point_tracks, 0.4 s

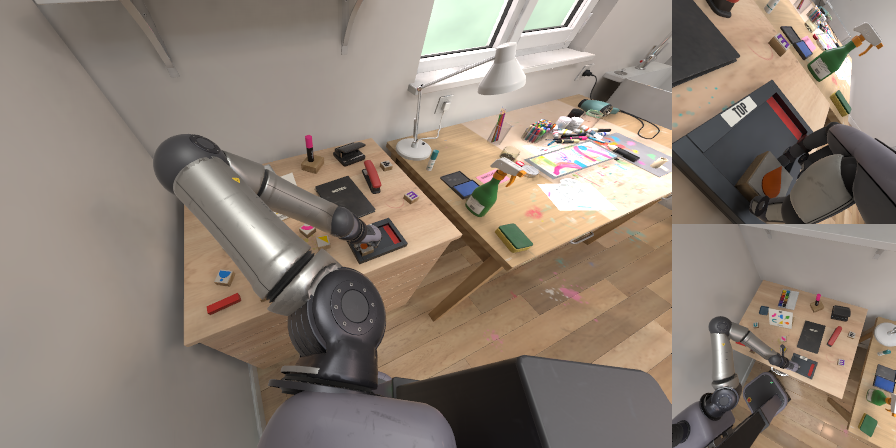R 91 65 680, 0 62 79, 92 -31 24, 23, tips 13 14 105, 13 61 105, 5 38 53, -9 37 46. Base. Head -83 52. Camera 1409, 0 -62 -79
0: (369.9, 219.6, 0.586)
1: (358.8, 246.9, 0.675)
2: (371.3, 242.2, 0.685)
3: (0.013, 0.014, 0.105)
4: (0.013, 0.061, 0.105)
5: (0.005, 0.038, 0.053)
6: (-0.009, 0.037, 0.046)
base: (0.000, 0.000, 0.000)
head: (-1.451, 0.902)

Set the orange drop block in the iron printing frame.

0: (369.4, 221.4, 0.588)
1: (358.1, 248.4, 0.677)
2: (371.0, 243.6, 0.688)
3: (0.013, 0.012, 0.105)
4: (0.013, 0.063, 0.105)
5: (0.005, 0.037, 0.053)
6: (-0.009, 0.036, 0.047)
